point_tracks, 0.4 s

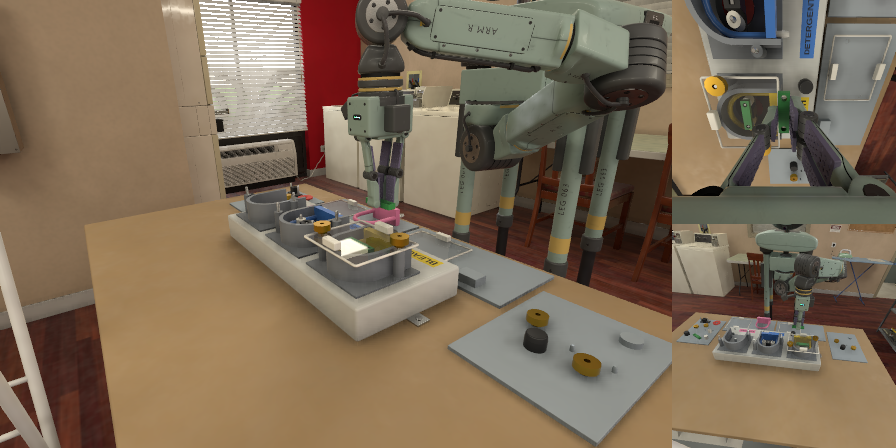R 70 -46 596, 4 94 34, 83 -22 51, 13. Base. Camera 309, -3 -94 -34
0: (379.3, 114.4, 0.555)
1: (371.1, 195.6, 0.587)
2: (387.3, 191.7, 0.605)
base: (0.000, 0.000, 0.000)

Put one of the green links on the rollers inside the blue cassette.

0: (321.8, 114.0, 0.601)
1: (318.1, 188.9, 0.635)
2: (331.8, 186.2, 0.649)
